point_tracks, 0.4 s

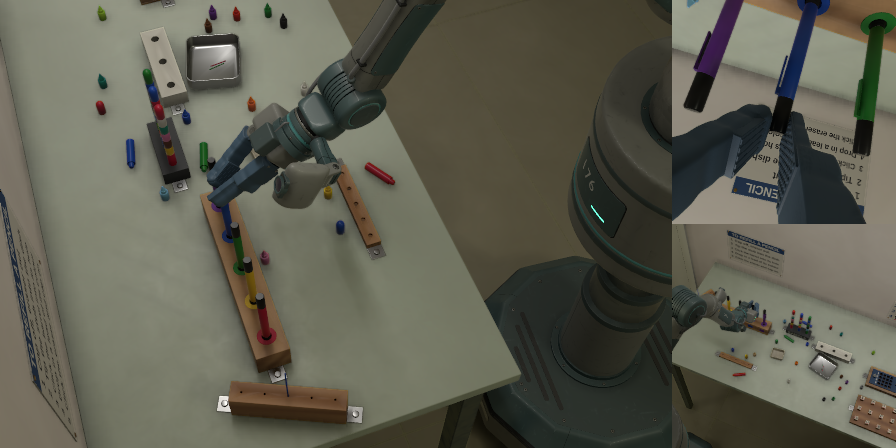R -170 -43 1292, -77 55 32, 34 78 -52, 12. Base. Camera 1217, -1 -55 -83
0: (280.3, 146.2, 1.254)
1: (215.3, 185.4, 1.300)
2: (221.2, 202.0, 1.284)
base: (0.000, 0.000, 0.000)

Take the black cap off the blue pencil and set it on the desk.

0: (279.4, 143.0, 1.253)
1: (215.4, 185.2, 1.296)
2: (219.1, 195.7, 1.286)
